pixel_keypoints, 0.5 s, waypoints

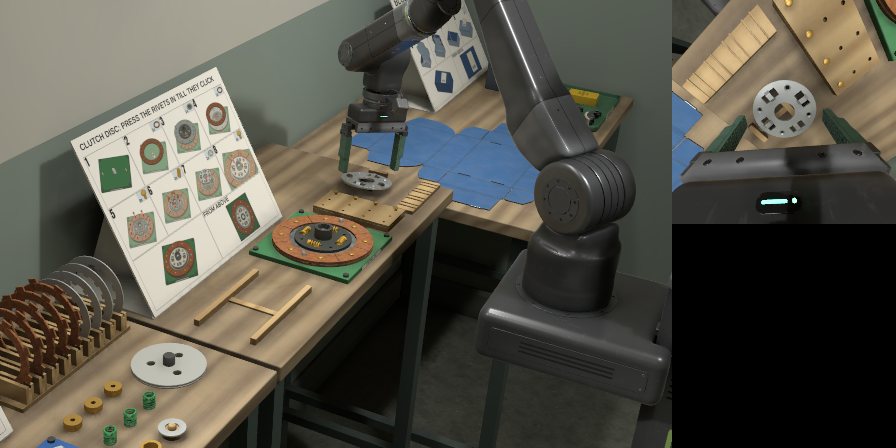R 66 -117 2221, -14 93 33, -86 6 -51, 110. Base. Camera 939, 7 -89 -45

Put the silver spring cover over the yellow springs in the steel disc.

R539340504557426503502429503 B500500500
